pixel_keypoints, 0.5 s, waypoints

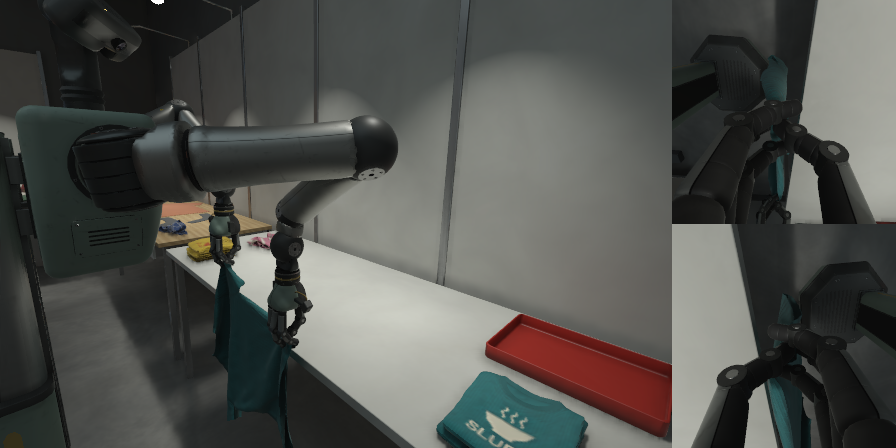R -116 278 789, -2 98 21, -74 13 -66, 0, tips 0 2 141, 23 -6 142, 0 16 150, -23 -6 141. L -343 114 1016, -2 98 22, 74 -13 65, 0, tips 0 -2 142, 23 8 141, 0 -16 149, -23 7 141. Base. Camera 533, 1 -98 -22

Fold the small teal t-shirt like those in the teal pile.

R467607547470670546464675546t500512493i500500500m500477491r500499500 L409511550414563550408564550t500485490i500500499m500521492r500499500 B500500500
